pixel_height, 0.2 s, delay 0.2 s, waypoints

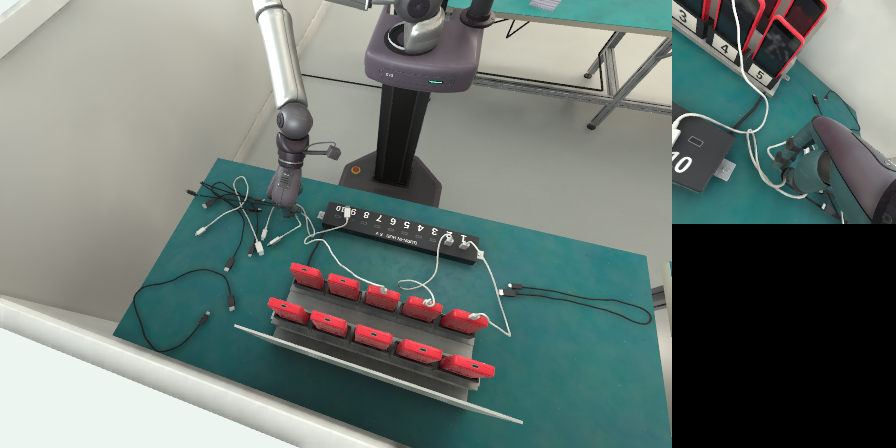R -146 706 403, -1 100 0, -35 0 -94, 0, tips -2 42 121, 22 41 122, 7 49 125, -10 43 56, -22 41 51. Base. Camera 754, -5 89 45, 100 6 0

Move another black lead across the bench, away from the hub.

R312206055500490499500t519509499i499500501m499494496r500500500l501500500 B500500501
